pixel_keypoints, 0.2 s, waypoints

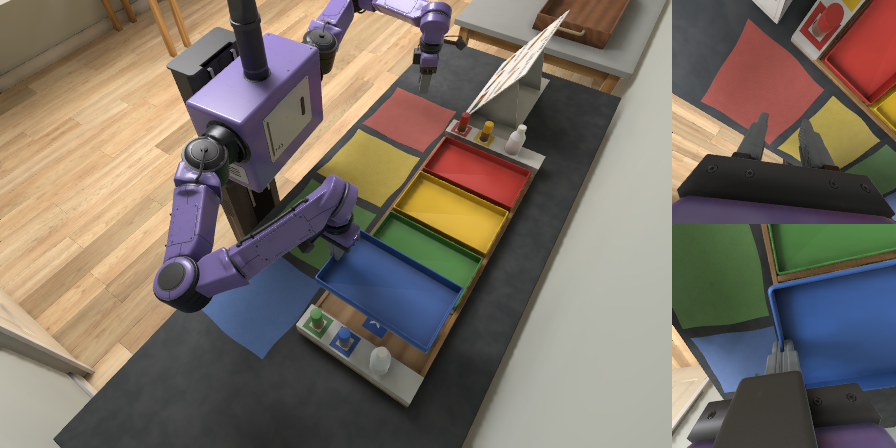R 2 66 950, 1 56 83, 82 47 -33, 3. L 278 -443 1268, 2 56 83, -12 82 -56, 44. Base. Camera 1800, -3 -56 -83

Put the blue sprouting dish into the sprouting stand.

R501517546500553540505558543 L593239500 B500500500
